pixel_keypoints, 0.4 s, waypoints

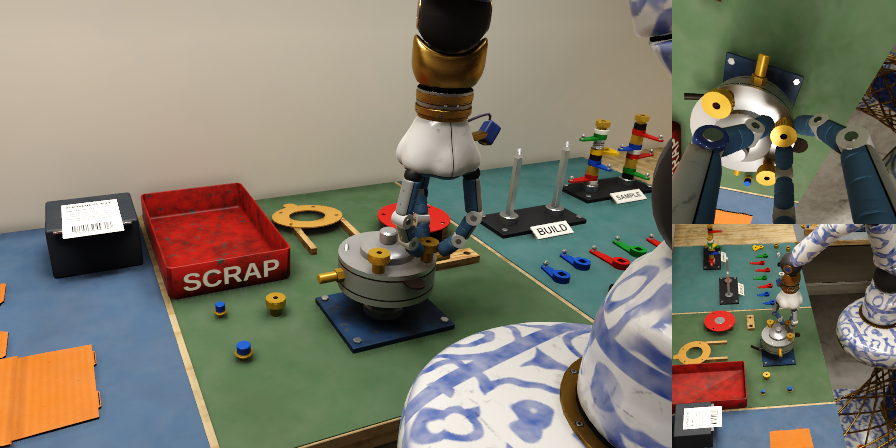R 108 19 701, -3 91 42, 19 42 -89, 22, tips 0 -19 147, 16 10 147, -17 10 146. Base. Camera 429, 3 -91 -42

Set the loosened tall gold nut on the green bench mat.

R602376500583518486599529515t500511494i486491491m512493493 B500500500
